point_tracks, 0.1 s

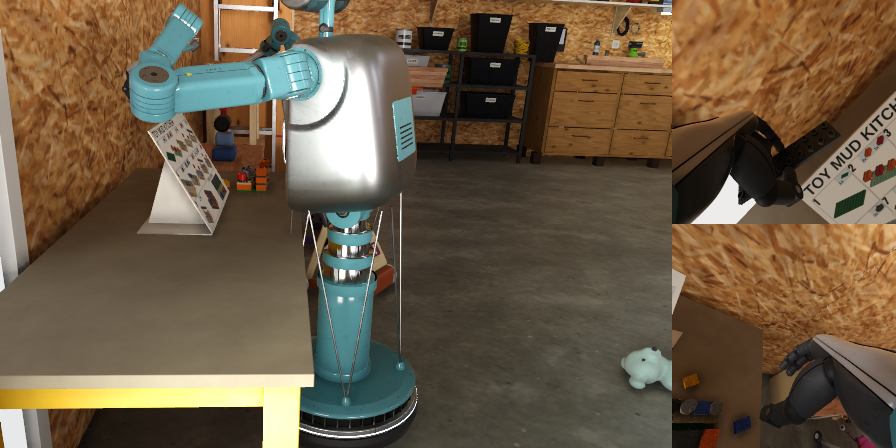R -292 -460 1971, -5 95 31, -90 -18 40, 59, tips 15 10 125, 21 84 125, 4 83 125. L -468 -292 1417, -5 95 31, 100 5 0, 17, tips 16 -24 107, 17 -66 108, 6 -45 63. Base. Camera 1223, 5 -95 -31
0: (250.0, 52.2, 1.933)
1: (259.5, 89.7, 1.955)
2: (240.2, 87.7, 1.987)
3: (0.015, 0.010, 0.125)
4: (0.021, 0.084, 0.125)
5: (0.004, 0.083, 0.125)
10: (142.4, 53.6, 1.380)
11: (152.4, 104.8, 1.417)
12: (137.5, 104.0, 1.417)
13: (0.016, -0.024, 0.107)
14: (0.017, -0.066, 0.108)
15: (0.006, -0.045, 0.063)
base: (0.000, 0.000, 0.000)

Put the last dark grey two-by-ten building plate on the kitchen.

0: (250.2, 52.5, 1.936)
1: (259.6, 90.0, 1.957)
2: (240.4, 87.9, 1.989)
3: (0.015, 0.009, 0.125)
10: (142.8, 53.4, 1.382)
11: (149.8, 104.3, 1.419)
12: (141.0, 103.9, 1.419)
13: (0.015, -0.026, 0.105)
14: (0.019, -0.059, 0.105)
base: (0.024, -0.041, -0.018)
